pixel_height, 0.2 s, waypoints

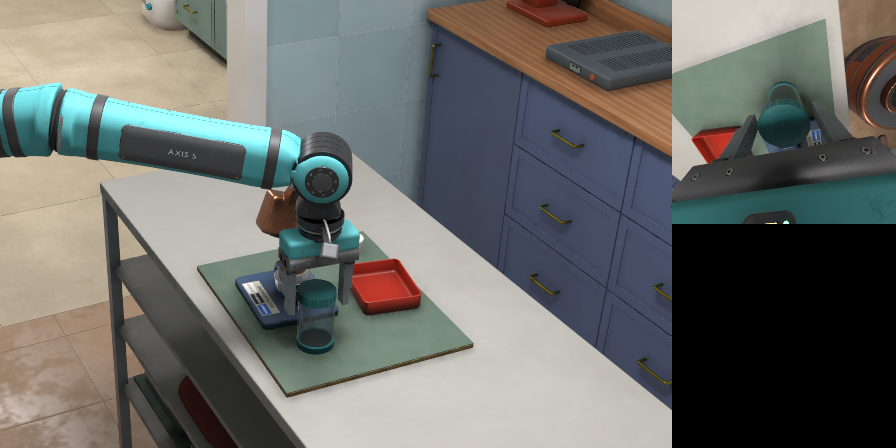R 9 934 1418, -1 100 0, -92 0 -39, 76. Camera 1024, 2 49 87, 100 -4 0

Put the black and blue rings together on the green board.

R316297094500500500500
